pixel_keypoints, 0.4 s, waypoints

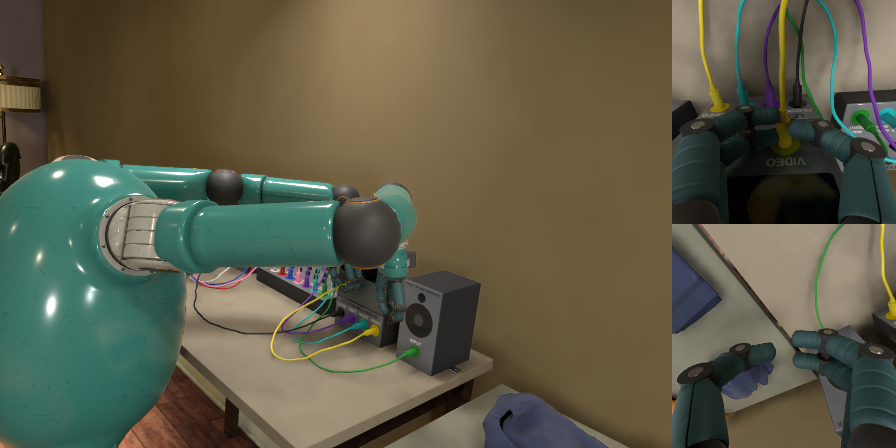R 112 185 1000, 3 97 23, -17 -22 96, 14, tips 0 -16 129, 12 15 131, -12 15 131. L 18 166 1285, -2 96 28, -57 -24 78, 5, tips 0 12 128, 12 -11 130, -12 -11 130. Base. Camera 554, 9 -97 -22

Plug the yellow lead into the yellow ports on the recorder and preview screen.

R556552501558643498553632504t500500500i500500500m500500500 L506529500503593498508597503t500484489i500513493m500514492 B500500500
